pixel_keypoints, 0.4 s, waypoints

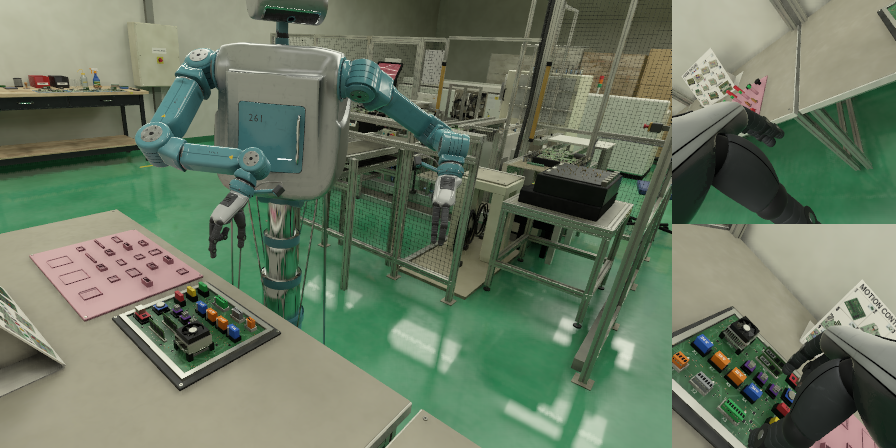R -269 59 1022, -8 94 34, -59 23 -77, 47, tips 15 4 125, 15 89 125, 7 43 74. L 252 16 1038, -6 92 38, 21 -36 91, 96, tips 15 12 123, 21 -106 124, 4 -106 125. Base. Camera 622, 6 -92 -38

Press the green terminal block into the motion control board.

R405460527415519535397535525t500500500i500500500m500500500 L606440500 B500500500
